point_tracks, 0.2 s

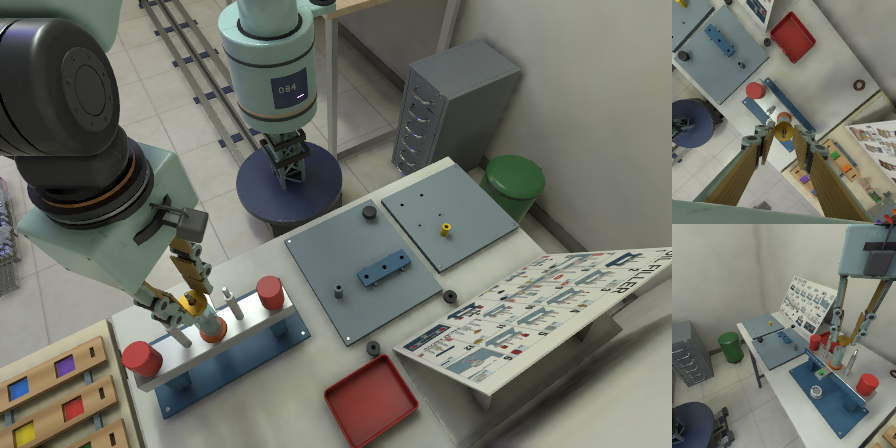R -204 101 534, 0 55 83, -34 78 -52, 37. Base. Camera 764, 0 -56 -83
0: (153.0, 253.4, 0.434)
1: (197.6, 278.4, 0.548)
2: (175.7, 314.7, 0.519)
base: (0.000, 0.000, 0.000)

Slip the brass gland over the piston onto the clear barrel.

0: (154.7, 255.6, 0.438)
1: (197.6, 281.7, 0.551)
2: (178.0, 314.1, 0.525)
